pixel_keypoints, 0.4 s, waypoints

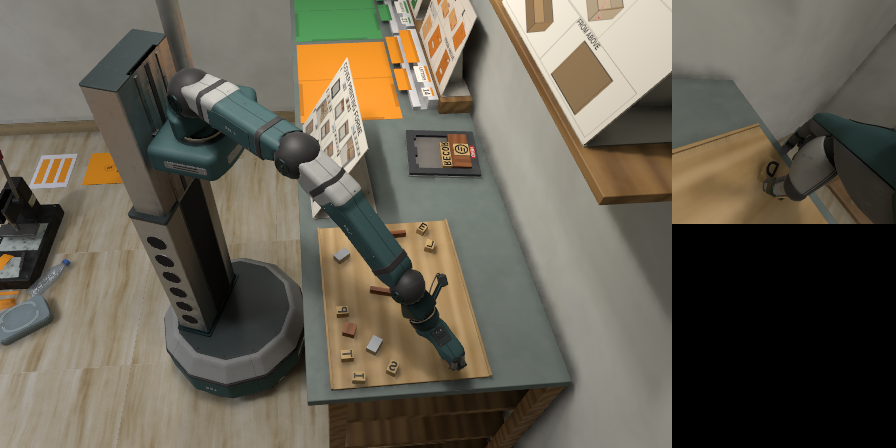R 263 306 1198, 20 52 83, 52 66 -54, 26, tips 15 18 125, 15 75 125, 7 44 74. Base. Camera 1172, 0 -63 -77

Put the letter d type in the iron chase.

R610674515604686515619712512t500499500i500500500m500500500 B500500500
